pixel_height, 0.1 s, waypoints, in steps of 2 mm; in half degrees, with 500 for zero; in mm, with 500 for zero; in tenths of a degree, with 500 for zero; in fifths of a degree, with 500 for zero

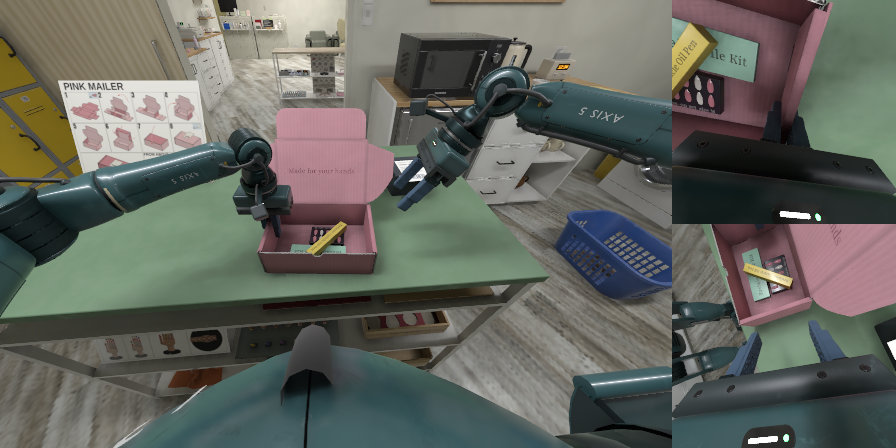R 136 273 371, -51 86 2, 11 3 99, 66. L -151 392 376, 0 100 0, -100 0 1, 9. Base. Head -5 44. Camera 1287, 0 70 72, 100 0 0

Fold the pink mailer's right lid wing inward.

R407172513493520521500 L273230448500500500491 B499500500 E501500
